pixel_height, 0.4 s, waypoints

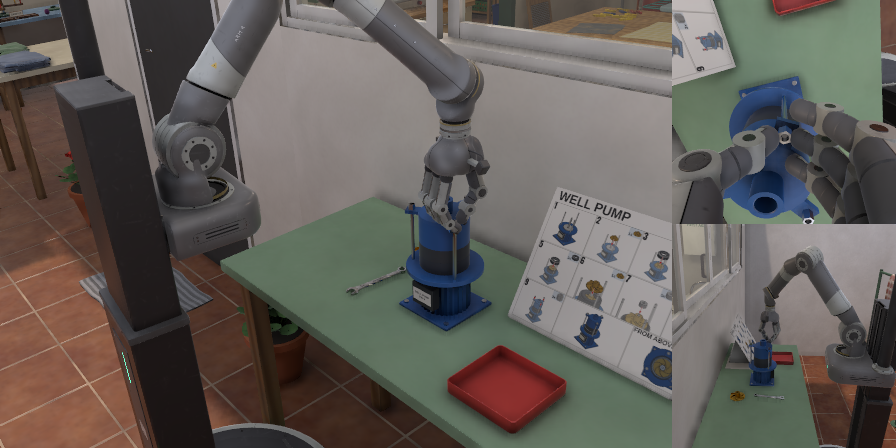R 192 629 1235, 0 100 0, -93 -1 -37, 9, tips 0 -17 175, 30 14 177, 0 16 178, -30 13 178. Camera 891, -4 45 89, 100 8 0

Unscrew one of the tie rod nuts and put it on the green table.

R453215263500402500491t500506498i500498499m500494498r500497499
